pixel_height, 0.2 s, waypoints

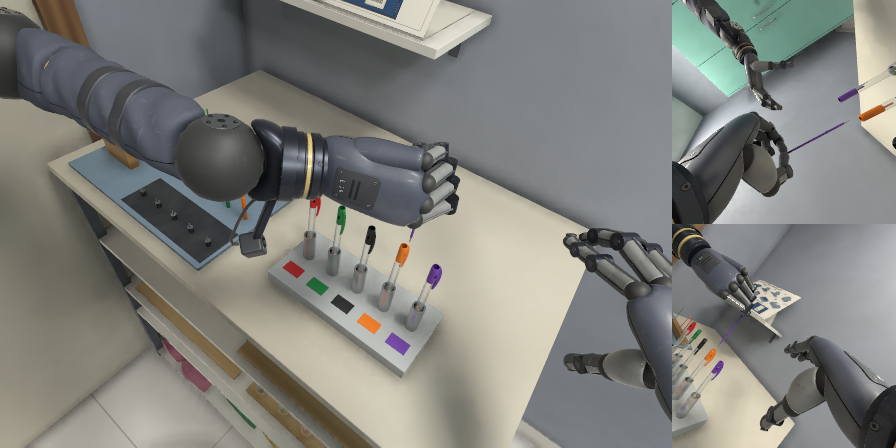R 258 312 209, -5 68 73, -5 -73 68, 96, tips 15 -12 123, 21 106 124, 4 106 125, -13 107 122, -28 104 102. L 128 263 331, 71 16 68, -69 1 72, 0, tips 17 -38 106, 19 -52 108, 6 -43 69, -10 -41 62, -21 -40 56. Base. Camera 553, 6 72 69, 100 -8 0

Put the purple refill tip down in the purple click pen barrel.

R578302240t500500500i500500500r500500500 L464186291501500504500t500499500i500501499m500500500r500501501l500500500 B500500500
